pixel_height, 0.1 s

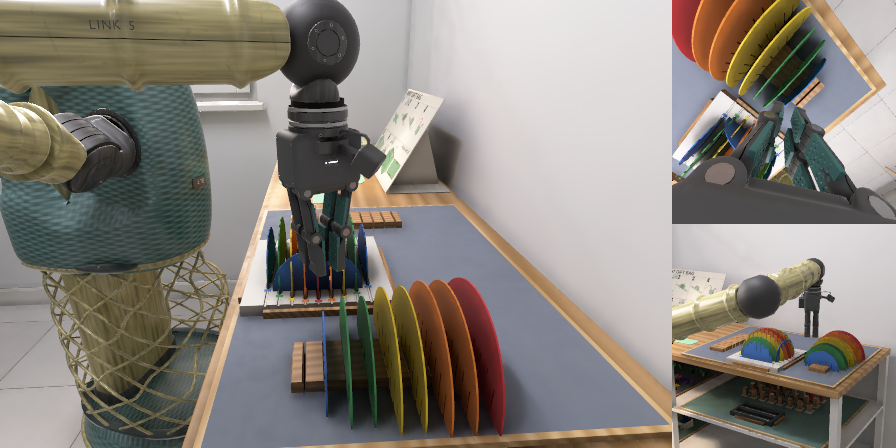R -20 216 436, 0 100 1, -87 0 -50, 13. Camera 364, 0 38 93, 100 1 0

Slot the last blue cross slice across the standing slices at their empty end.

R321269139499530500500
